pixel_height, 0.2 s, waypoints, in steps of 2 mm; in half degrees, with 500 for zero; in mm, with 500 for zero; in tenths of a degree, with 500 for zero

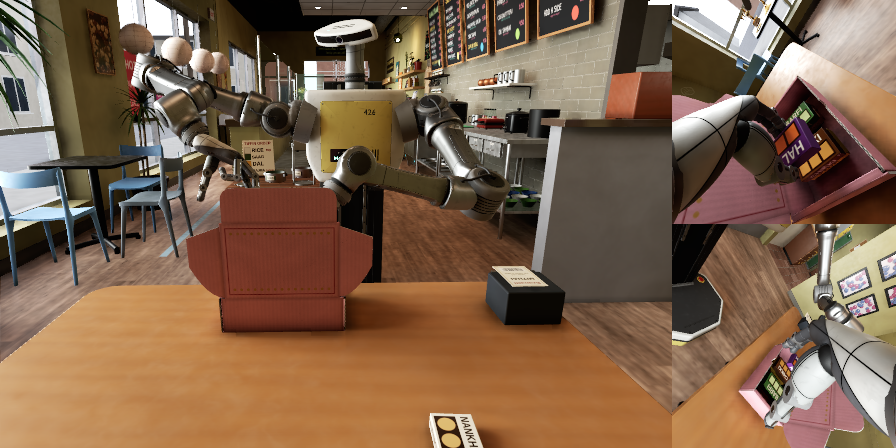R -260 210 979, 7 93 -36, 98 0 20, 104, tips 9 -10 133, 26 111 135, 7 112 136, -11 43 71. L -63 324 830, 1 94 -34, 100 0 3, 53, tips 13 -16 134, 26 -84 135, 7 -85 135, -11 -47 60. Base. Camera 1193, 0 28 96, 100 0 0

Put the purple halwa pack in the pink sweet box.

R227195491500500500499t500500500i500501499m500500500r500500500 L306264433500500501486t501486499i499508500m500507499r500500500 B500500500
